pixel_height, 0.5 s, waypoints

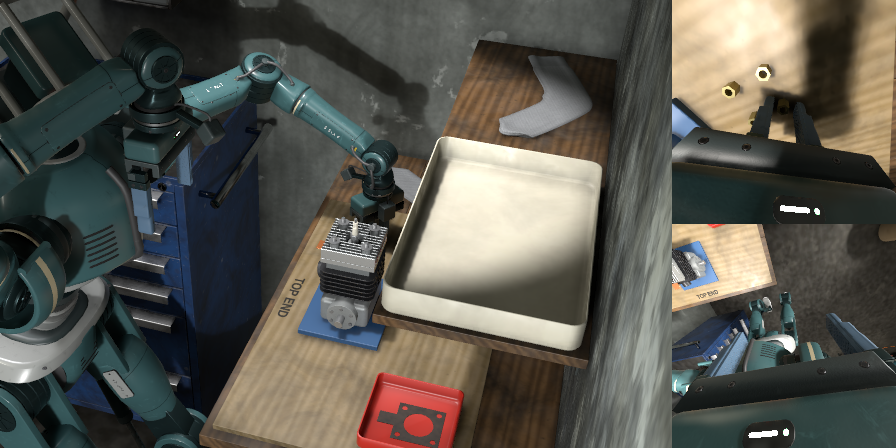R -208 713 1006, 0 100 0, -29 0 -96, 110. L 122 1211 1578, 1 100 0, 82 -1 57, 28. Base. Camera 1240, 2 60 80, 100 -3 0

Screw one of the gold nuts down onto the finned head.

R165198527 L374239027500499500472 B500500500
